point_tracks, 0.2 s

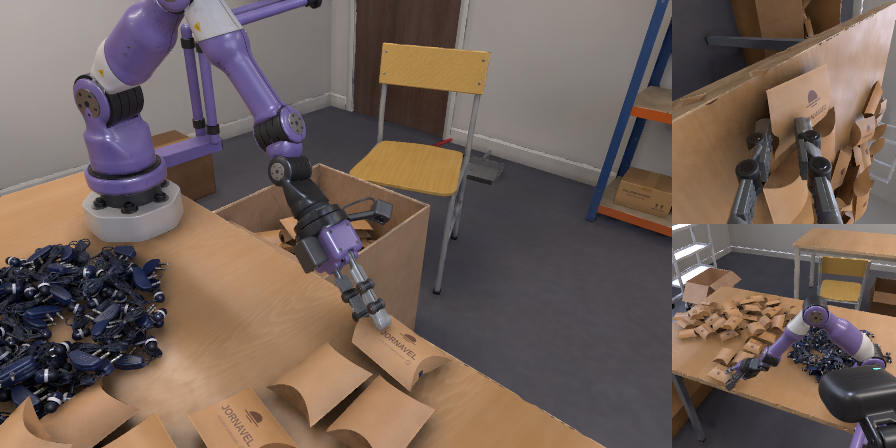R 44 112 571, 48 86 -16, 42 -39 -82, 17. Camera 1171, 1 -85 -52
0: (323.1, 230.4, 0.590)
1: (364.5, 321.6, 0.586)
2: (379.8, 314.3, 0.556)

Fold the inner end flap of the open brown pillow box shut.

0: (323.2, 230.5, 0.590)
1: (365.5, 321.2, 0.584)
2: (378.8, 314.9, 0.557)
